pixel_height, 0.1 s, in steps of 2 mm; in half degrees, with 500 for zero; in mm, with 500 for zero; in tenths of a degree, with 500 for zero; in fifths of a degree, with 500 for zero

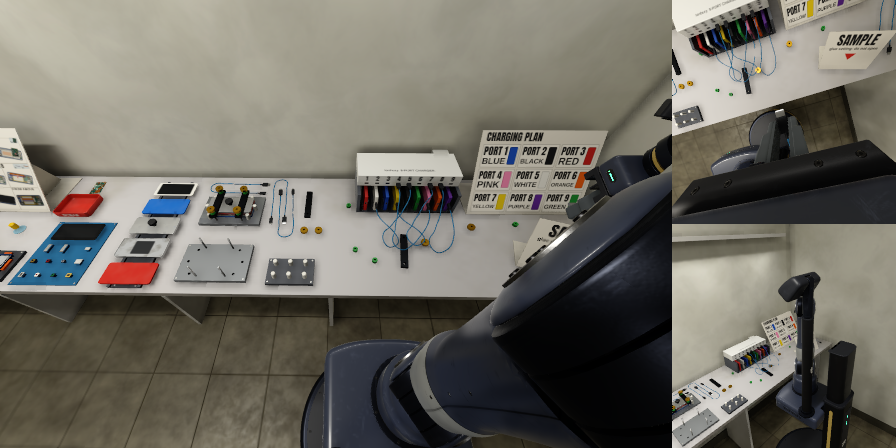R 407 324 279, 1 96 28, 100 -1 -2, 15. Base. Head 0 52. Camera 1541, 0 79 62, 100 0 0

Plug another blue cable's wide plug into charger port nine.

R558221585499500500485 B500500500 E499499
